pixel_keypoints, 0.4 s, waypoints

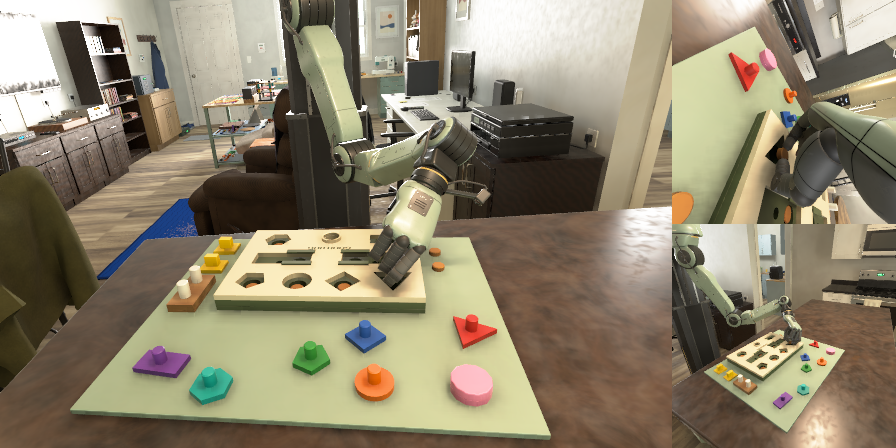R 92 91 708, -40 79 46, -30 36 -88, 7, tips 22 37 128, 24 73 131, 8 53 82, -13 49 73. Base. Camera 426, -7 -91 -41

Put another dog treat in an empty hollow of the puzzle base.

R585495499553569503549582497t500499500i500501500m500500500r500499501 B500500500
